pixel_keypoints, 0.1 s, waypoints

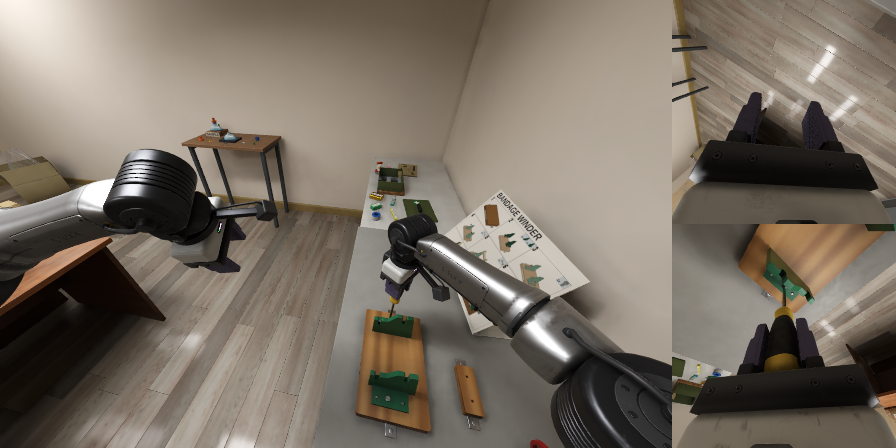R 155 159 561, 0 80 60, -76 39 -53, 31. L -192 49 407, 8 49 87, 4 87 -49, 52. Base. Head 29 37. Camera 653, 0 -80 -60

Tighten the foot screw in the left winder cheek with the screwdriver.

R569543502562591488558597517 L351488500390567500398513500 B500500500
